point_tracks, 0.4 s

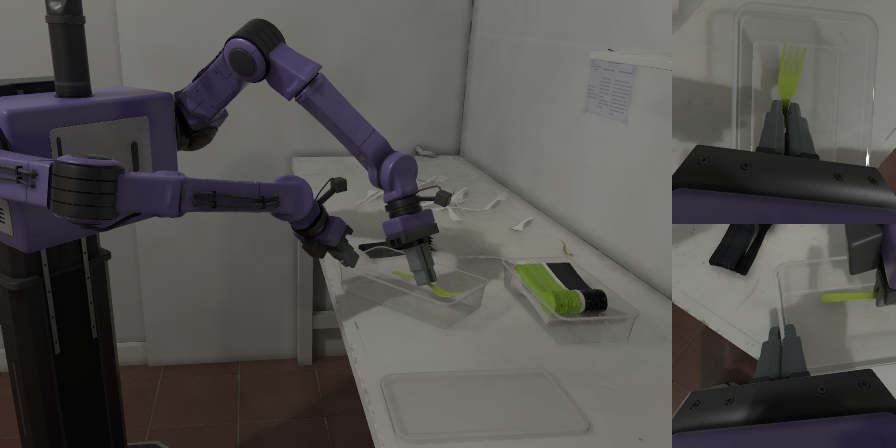R 26 67 1210, 52 54 66, 75 10 -66, 5. L 168 100 1159, 29 96 -5, -75 20 -63, 8. Camera 1362, 2 -95 -32
0: (314.9, 224.5, 1.131)
1: (343.2, 256.6, 1.219)
2: (353.0, 258.3, 1.202)
10: (405.8, 215.3, 1.165)
11: (419.6, 278.5, 1.151)
12: (429.6, 274.7, 1.168)

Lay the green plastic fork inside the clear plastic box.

0: (314.8, 224.5, 1.131)
1: (343.0, 256.5, 1.219)
2: (353.1, 258.3, 1.202)
10: (405.0, 226.0, 1.173)
11: (419.0, 288.7, 1.159)
12: (428.4, 285.0, 1.176)
